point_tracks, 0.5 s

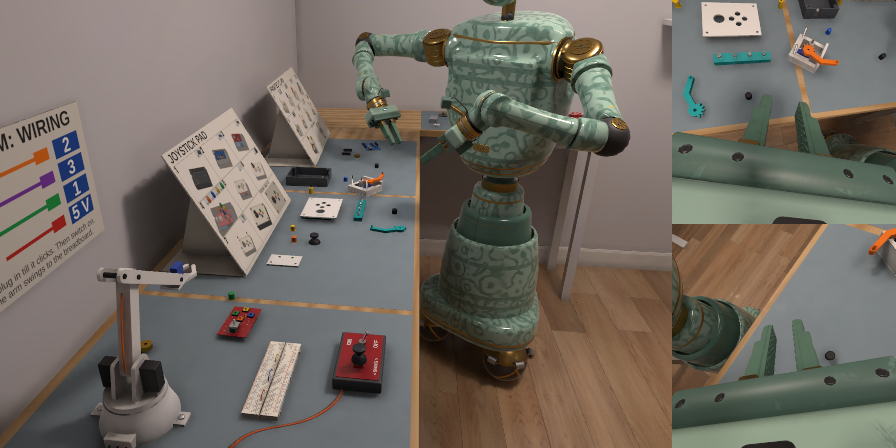R 195 -275 1716, 41 88 -23, -82 24 -52, 20. L 240 -176 1364, -65 48 59, 46 -37 81, 28. Base. Camera 1372, -1 -90 -43
0: (378.6, 109.3, 1.744)
1: (398.7, 138.6, 1.727)
2: (389.4, 140.6, 1.706)
10: (463.0, 129.2, 1.293)
11: (429.4, 153.4, 1.383)
12: (423.7, 158.3, 1.345)
base: (0.000, 0.000, 0.000)

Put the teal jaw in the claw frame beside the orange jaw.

10: (462.3, 125.0, 1.280)
11: (427.4, 150.5, 1.366)
12: (422.7, 155.6, 1.326)
base: (0.000, 0.000, -0.001)
